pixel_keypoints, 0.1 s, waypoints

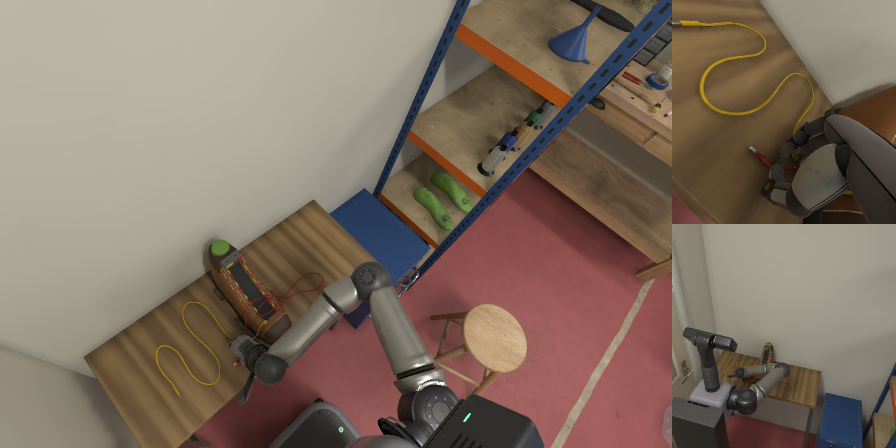R -253 354 958, -17 51 84, -72 -65 25, 5, tips 14 27 91, 15 52 92, 5 37 62, -8 34 55. Base. Camera 1043, 17 -51 -84

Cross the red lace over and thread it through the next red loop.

R402680505408698505403691503t500500500i500500500m501500499r500500500 B500500500
